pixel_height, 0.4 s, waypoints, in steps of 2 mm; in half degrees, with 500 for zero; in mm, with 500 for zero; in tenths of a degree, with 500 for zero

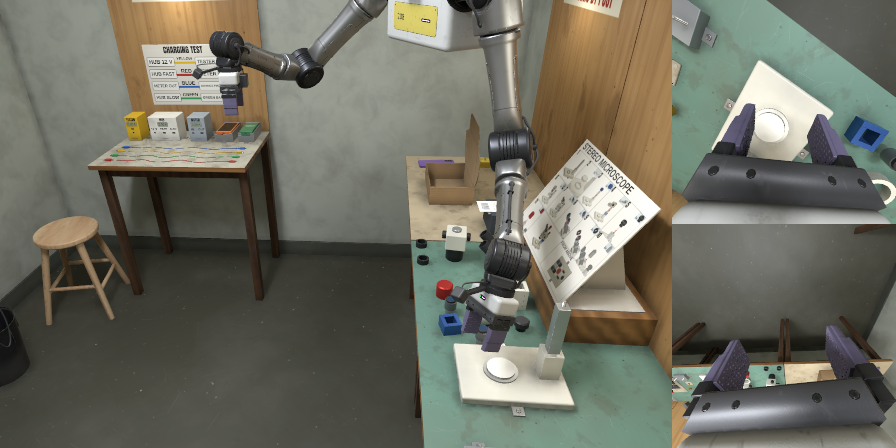R -314 383 1422, -1 100 -1, -3 1 100, 94. L 283 703 764, -26 93 -26, -30 18 94, 66. Base. Camera 1587, -1 49 87, 100 3 0

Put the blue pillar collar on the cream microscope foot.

R233105602 L459331439493573480500 B500500500
